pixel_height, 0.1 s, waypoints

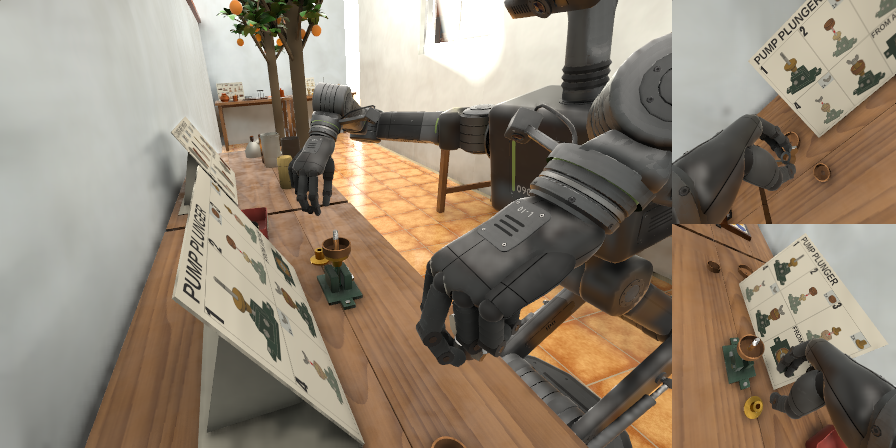R -48 261 660, 0 100 0, -48 0 -88, 32, tips 15 23 124, 24 70 125, 6 69 125, -10 40 66, -21 39 60. L 104 229 229, 0 100 1, 98 0 18, 15, tips 15 -30 124, 23 -60 125, 6 -60 125, -10 -43 56, -22 -42 51. Base. Camera 416, -2 42 91, 100 5 0

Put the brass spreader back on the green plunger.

R316215119500500501497t500503500i500498500m500500500r500500500l500501499 L465341187500500499486t501488497i499509497m500503499r501501500l501501501 B500499500
